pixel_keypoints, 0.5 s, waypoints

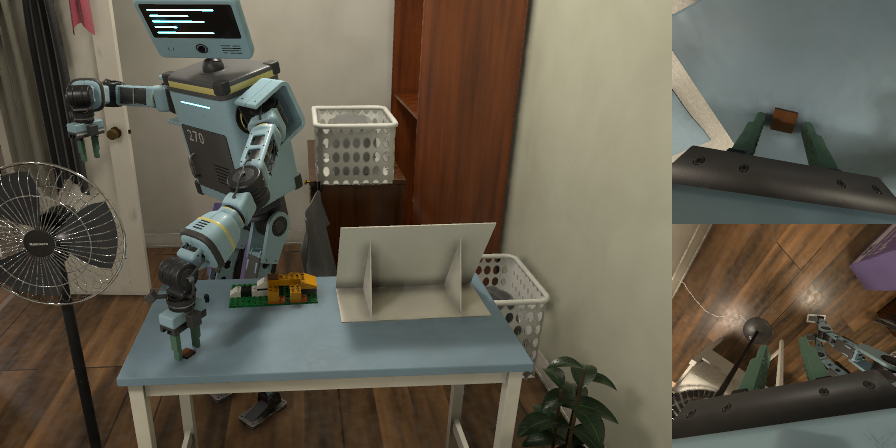R -855 -237 1952, 0 93 38, 50 -33 81, 41. L -370 310 1392, 0 93 38, 49 -33 81, 52. Base. Camera 828, 0 -93 -38

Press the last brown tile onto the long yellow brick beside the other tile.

L346624502361675502341697502 B500500500
